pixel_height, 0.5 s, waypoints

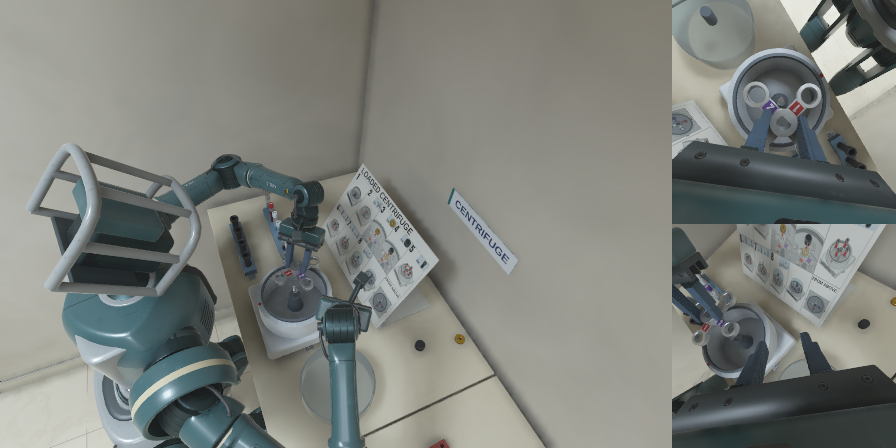R 50 803 462, 9 76 64, 97 7 -22, 46. L -77 842 601, -15 92 -36, -93 0 37, 35. Base. Camera 1050, 2 75 67, 100 -3 0

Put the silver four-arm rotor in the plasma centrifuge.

R345304246 L294272199500519500465 B500500500
